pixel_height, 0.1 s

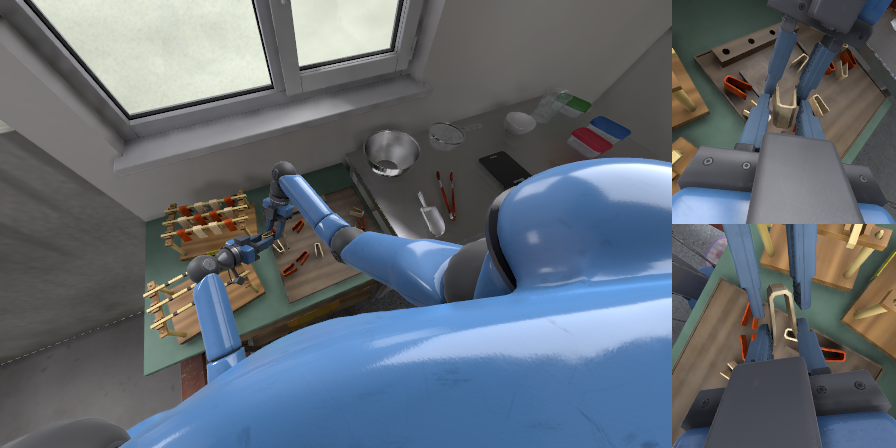R -224 711 379, -27 81 -52, -88 1 47, 31. L -245 695 346, 45 58 68, 89 -20 -42, 34. Base. Camera 878, 0 86 51, 100 0 0

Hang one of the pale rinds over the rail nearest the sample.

R273232166500500500496 L264238182500500500487 B500500500
